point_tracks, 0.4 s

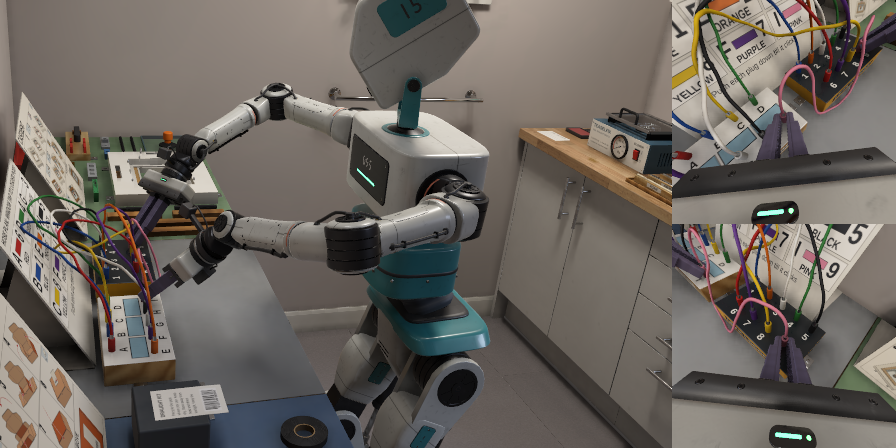R -469 34 1792, -47 84 -28, -82 -30 49, 11. L -380 141 1561, -73 50 46, 32 -34 88, 11. Base. Camera 840, 10 -92 -39
0: (161.0, 194.9, 1.825)
1: (138.2, 239.7, 1.785)
2: (129.0, 235.6, 1.800)
10: (185.6, 264.0, 1.506)
11: (151.6, 289.2, 1.574)
12: (143.5, 295.7, 1.547)
base: (0.000, 0.000, 0.000)

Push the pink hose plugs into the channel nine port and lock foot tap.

0: (161.1, 194.2, 1.825)
1: (140.5, 239.9, 1.780)
2: (126.9, 233.9, 1.803)
10: (185.5, 263.6, 1.505)
11: (153.0, 287.1, 1.579)
12: (141.0, 296.6, 1.539)
